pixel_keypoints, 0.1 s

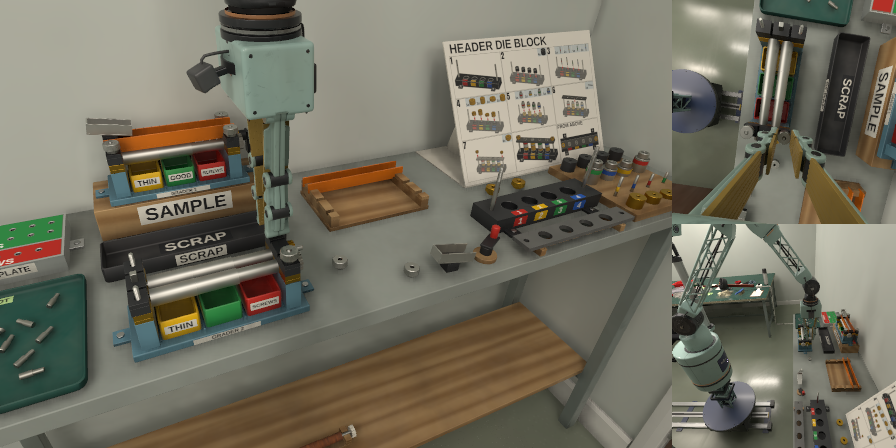R -90 -14 646, -3 83 56, -43 -51 74, 24. Base. Camera 472, 3 -83 -56

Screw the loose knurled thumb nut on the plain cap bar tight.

R431364500443498492430468507 B500500500
